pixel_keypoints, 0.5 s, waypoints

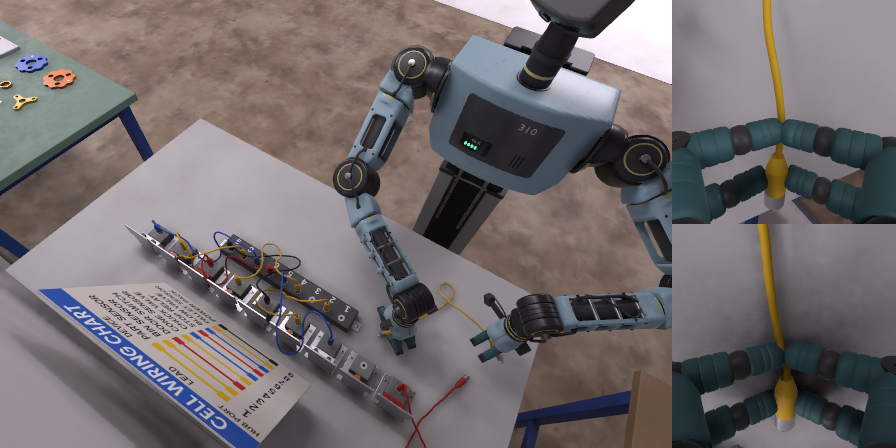R 150 286 946, -6 54 84, 32 81 -50, 0, tips 19 -7 108, 19 8 108, -19 13 108, -19 -11 107. L 373 292 871, -6 53 84, 91 -32 27, 0, tips 19 4 107, 19 -7 108, -19 -17 107, -19 7 108. Base. Camera 930, 6 -54 -84

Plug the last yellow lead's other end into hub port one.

R564632478553648482557664477t500511493i500485488m500484489r500514489 L676654475654673478647678477t500492493i500514488m500515490r500485487 B500500500
